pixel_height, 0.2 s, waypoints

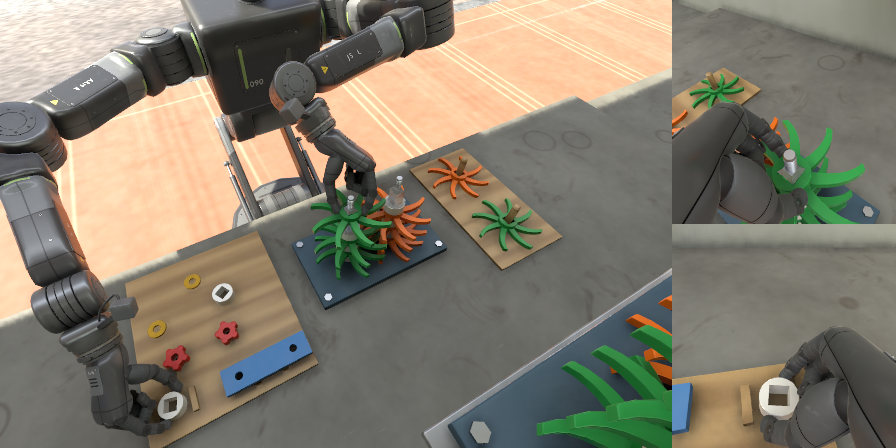R -279 607 88, 50 87 -2, -5 0 -100, 23, tips 15 20 124, 15 73 126, 7 44 74, -10 40 66, -21 39 59. L 20 466 384, -4 86 -51, -100 0 7, 20, tips 17 -23 124, 16 -71 125, 7 -45 63, -11 -43 56, -22 -42 51. Base. Camera 626, -1 80 60, 100 1 0

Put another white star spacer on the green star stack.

R168404019500501500482t501517496i502483495m500500497r500500497l500500497 L349215137500500500485t501484496i502516496m500500501r500500500l501501501 B500500500
